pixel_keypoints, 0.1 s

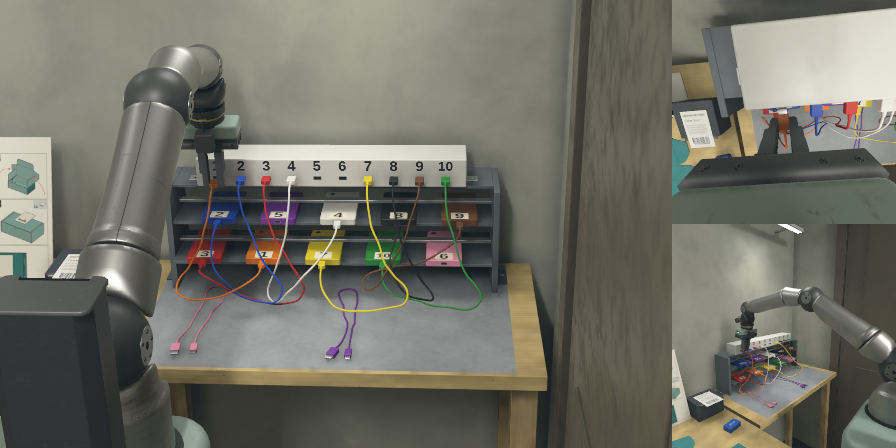R -224 -82 2049, 4 85 53, 100 1 -9, 15. Camera 978, -3 -91 -40

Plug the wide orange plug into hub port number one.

R371344501372431501384431502
